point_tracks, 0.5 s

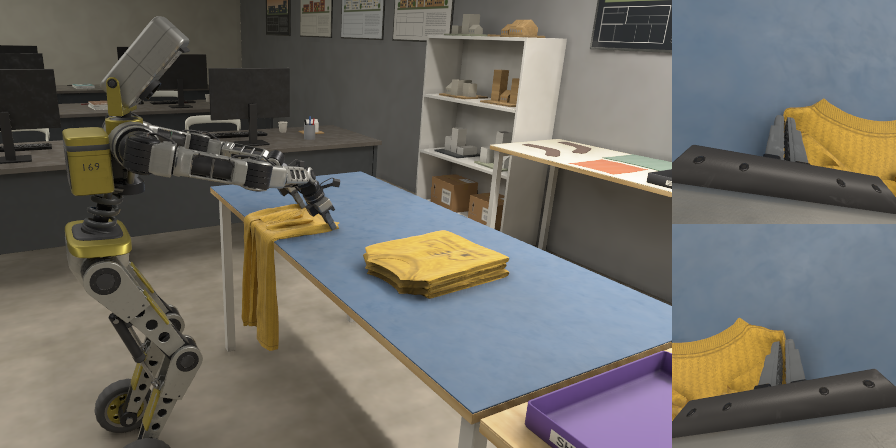R -15 5 1921, 42 75 51, 47 30 -83, 6. L -132 -74 2141, 43 75 50, 46 30 -84, 3. Base. Camera 646, 3 -95 -32
0: (315.3, 197.4, 1.859)
1: (328.9, 223.2, 1.932)
2: (332.5, 225.5, 1.910)
10: (285.5, 178.9, 2.080)
11: (301.7, 204.4, 2.131)
12: (299.2, 202.8, 2.151)
base: (0.000, 0.000, 0.000)

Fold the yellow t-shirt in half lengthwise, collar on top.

0: (315.6, 195.4, 1.859)
1: (329.9, 220.7, 1.932)
2: (333.6, 223.1, 1.909)
10: (285.6, 177.1, 2.078)
11: (302.4, 202.1, 2.130)
12: (300.1, 200.7, 2.148)
